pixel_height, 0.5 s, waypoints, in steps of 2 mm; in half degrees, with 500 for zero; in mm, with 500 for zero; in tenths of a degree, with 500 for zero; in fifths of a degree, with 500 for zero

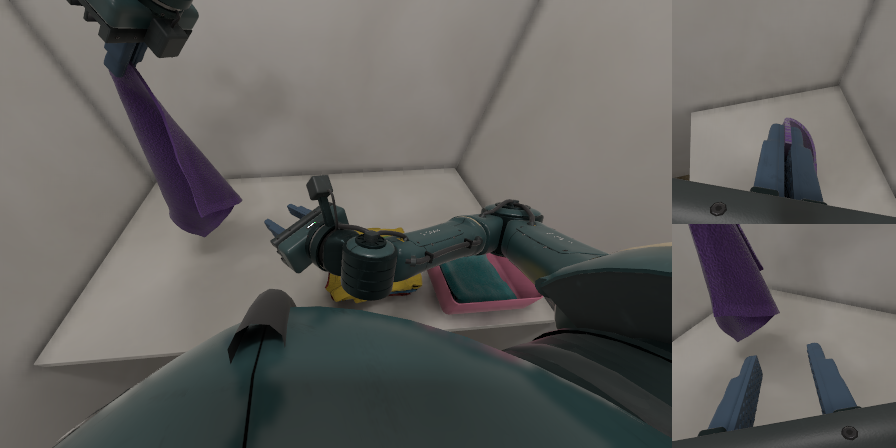R -97 307 272, -65 35 68, 71 -4 70, 40. L -298 95 368, -78 61 13, 29 16 94, 3. Base. Head -14 50. Camera 1335, 0 77 64, 100 0 0

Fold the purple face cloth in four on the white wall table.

R263223514510522507500 L129057623500484500497 B500500500
